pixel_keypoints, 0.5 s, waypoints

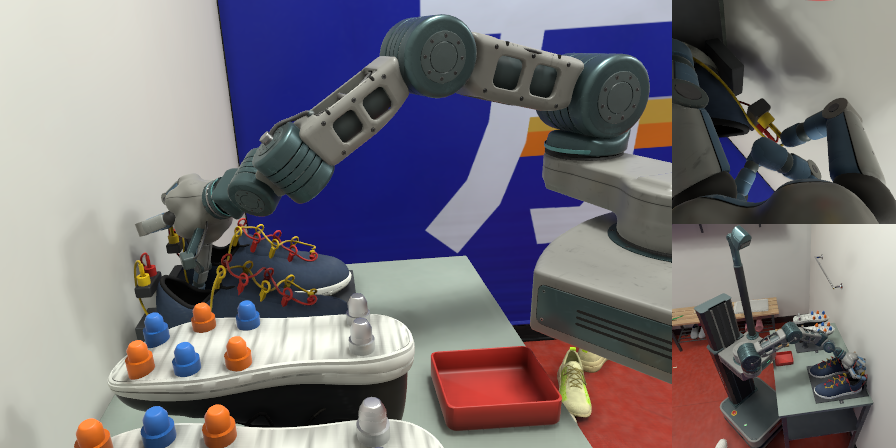R -288 -1 873, -71 21 67, -34 -94 -6, 84, tips 0 -127 135, 8 0 129, 0 -24 98, -50 0 152. Base. Camera 433, -7 -94 -34

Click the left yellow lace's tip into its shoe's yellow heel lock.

R367420488346510478318433492t500500499i501500500m500500501r492500504 B500500500
